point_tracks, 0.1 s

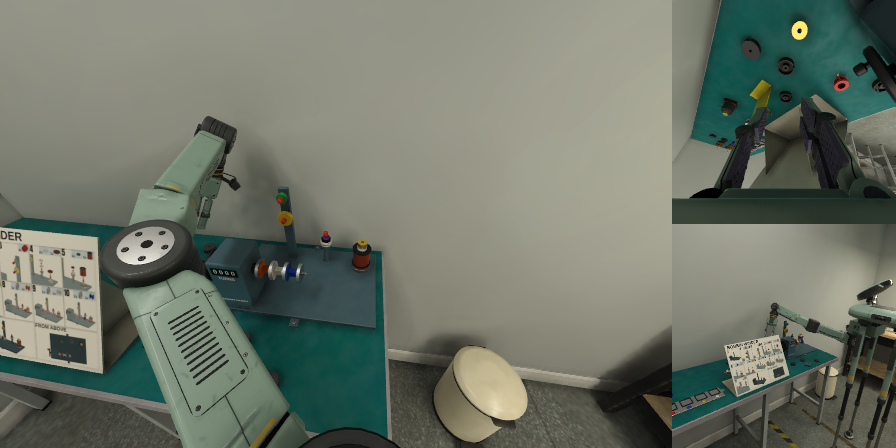R -400 -19 640, -46 80 38, 50 59 -63, 42. Base. Camera 553, 0 -81 -58
0: (205.2, 179.6, 0.594)
1: (193.9, 210.1, 0.660)
2: (196.2, 222.7, 0.620)
base: (0.000, 0.000, 0.000)

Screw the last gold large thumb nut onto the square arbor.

0: (204.3, 184.6, 0.604)
1: (198.0, 216.0, 0.674)
2: (203.1, 227.7, 0.638)
